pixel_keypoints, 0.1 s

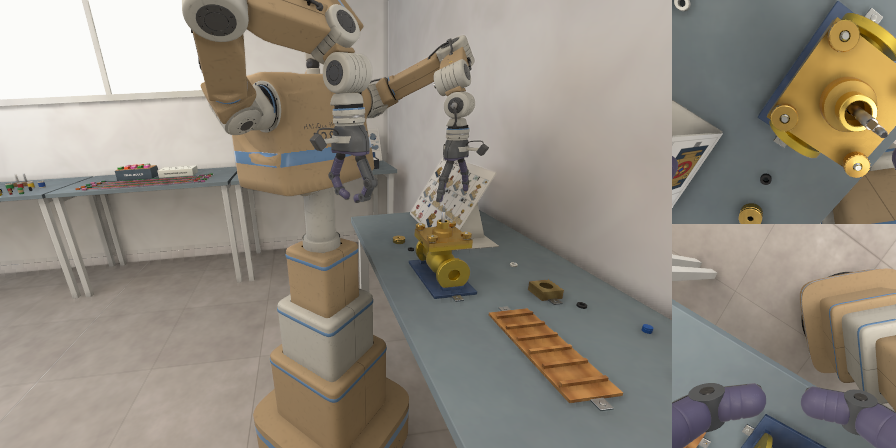R 32 -46 681, 5 94 34, -61 -24 76, 18, tips 0 -18 131, 0 17 131. L 337 -93 974, 5 94 34, -72 26 -64, 126, tips 0 74 146, 0 -74 147. Base. Camera 504, -5 -94 -34

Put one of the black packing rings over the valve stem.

R513373500t500499500i500500500 L618385499603457502627442496t500491500i500509500 B500500500
